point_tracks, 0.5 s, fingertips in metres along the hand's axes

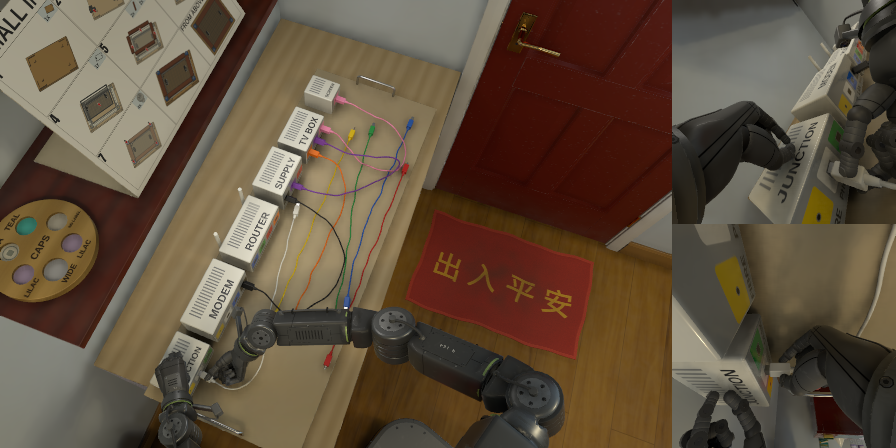R -304 359 1307, -89 44 -9, 19 57 80, 2, tips 3 34 101, 13 59 107, 5 37 53, -8 36 47, -18 35 43. L -360 322 1281, -18 -5 98, 26 96 10, 0, tips 15 -35 101, 13 -51 105, 6 -37 62, -8 -34 55, -18 -33 50. Base. Camera 1397, 3 -41 -91
0: (252.9, 350.8, 1.318)
1: (205.2, 372.4, 1.298)
2: (208.7, 375.5, 1.315)
3 thumb: (0.003, 0.034, 0.101)
4 index: (0.013, 0.059, 0.107)
5 middle: (0.005, 0.037, 0.053)
6 ring: (-0.008, 0.036, 0.047)
7 little: (-0.018, 0.035, 0.043)
10: (174.7, 378.2, 1.163)
11: (181.6, 365.1, 1.282)
12: (179.1, 357.1, 1.280)
13 thumb: (0.015, -0.035, 0.101)
14 index: (0.013, -0.051, 0.105)
15 middle: (0.006, -0.037, 0.062)
16 ring: (-0.008, -0.034, 0.055)
17 little: (-0.018, -0.033, 0.050)
base: (0.000, 0.000, 0.000)

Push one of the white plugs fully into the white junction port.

0: (261.5, 356.9, 1.322)
1: (213.2, 377.6, 1.292)
2: (216.6, 380.9, 1.317)
3 thumb: (0.013, 0.025, 0.104)
4 index: (0.013, 0.055, 0.106)
5 middle: (0.005, 0.036, 0.061)
6 ring: (-0.008, 0.032, 0.054)
7 little: (-0.017, 0.032, 0.050)
10: (176.8, 378.3, 1.175)
11: (185.7, 373.1, 1.296)
12: (178.9, 350.7, 1.291)
13 thumb: (0.015, 0.005, 0.104)
16 ring: (-0.008, -0.033, 0.055)
17 little: (-0.018, -0.033, 0.051)
